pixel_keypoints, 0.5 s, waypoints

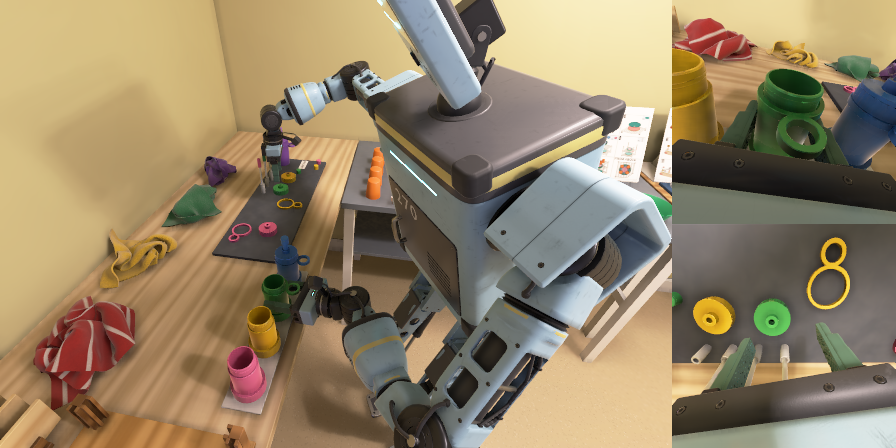R -218 -190 1239, 0 79 61, 5 61 -79, 74. L -149 175 826, -94 -6 35, 32 -58 75, 57. Base. Camera 718, 1 -79 -61

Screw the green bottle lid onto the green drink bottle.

R439383523447418521439437523 L483613500445589496433619505 B500500500
